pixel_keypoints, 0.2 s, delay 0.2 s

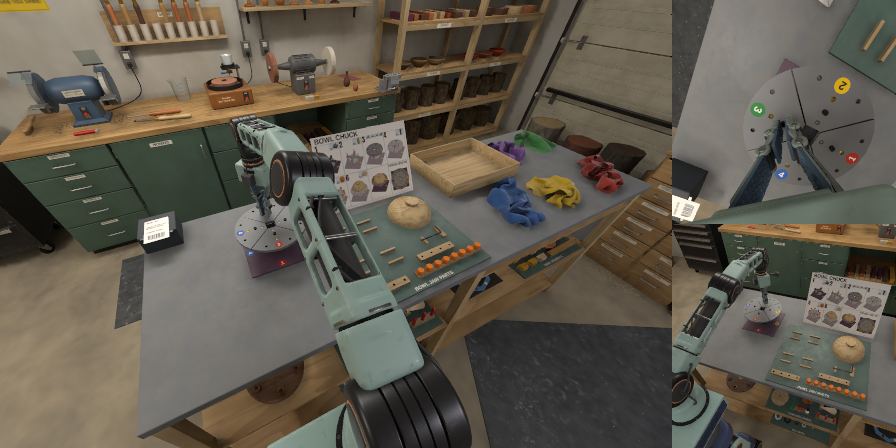R -238 -46 902, 0 73 68, 94 24 -26, 8. Base. Camera 716, 0 -73 -68

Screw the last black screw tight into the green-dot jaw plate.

R422433502429476506429480500 B500500500
